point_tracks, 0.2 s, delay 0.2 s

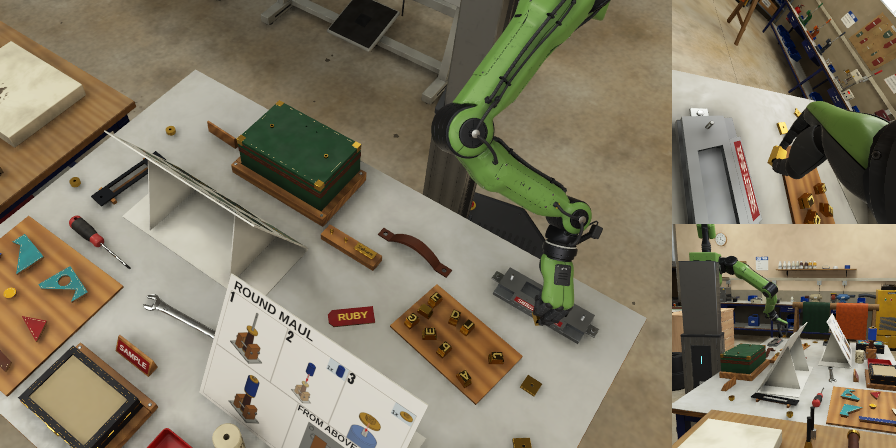R 421 185 1405, -24 63 74, 5 77 -63, 9, tips 15 29 124, 16 61 126, 7 44 65, -10 42 58. Base. Camera 2150, -1 -58 -81
0: (569.4, 280.5, 1.316)
1: (538.7, 307.5, 1.414)
2: (542.1, 319.5, 1.396)
3: (0.015, 0.029, 0.124)
4: (0.016, 0.061, 0.126)
5: (0.007, 0.044, 0.065)
6: (-0.010, 0.042, 0.058)
base: (0.000, 0.000, 0.000)

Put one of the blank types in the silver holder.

0: (594.6, 270.8, 1.315)
1: (564.6, 296.3, 1.416)
2: (562.9, 303.8, 1.404)
3: (0.016, 0.041, 0.121)
4: (0.017, 0.049, 0.122)
5: (0.007, 0.045, 0.062)
6: (-0.010, 0.043, 0.055)
